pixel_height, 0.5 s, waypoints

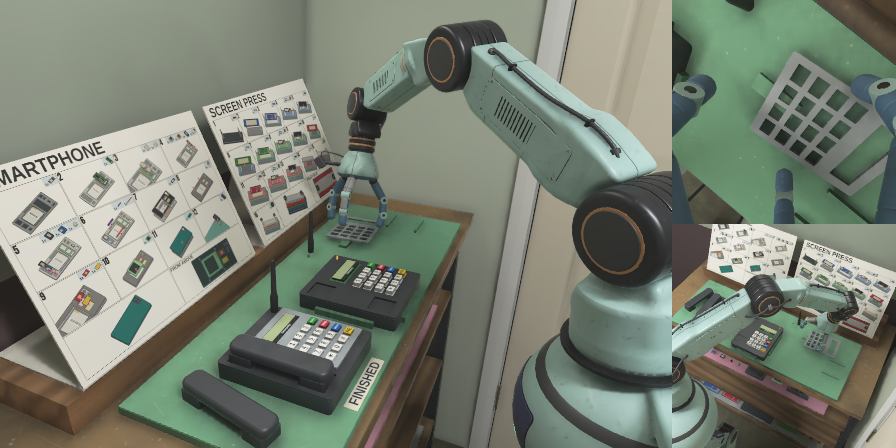R 45 462 1055, -12 94 -33, 31 35 88, 117, tips 0 -67 147, 58 33 147, -57 33 147. Base. Camera 526, 1 41 91, 100 -2 0

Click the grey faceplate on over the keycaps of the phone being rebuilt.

R350224046500500500501t500500500i500500500m500500500 B500500500
